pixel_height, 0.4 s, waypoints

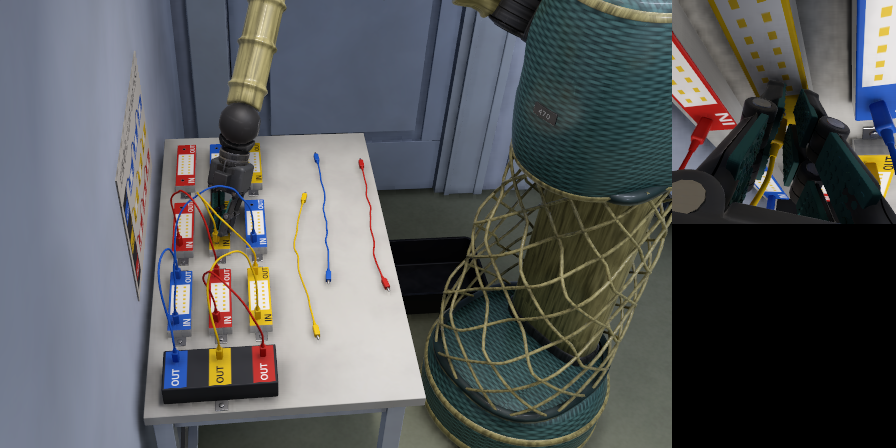R -197 1162 1246, -17 91 -38, 91 0 -40, 11. Camera 1219, 3 68 74, 100 -4 0

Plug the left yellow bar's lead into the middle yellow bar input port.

R221228044503500499489
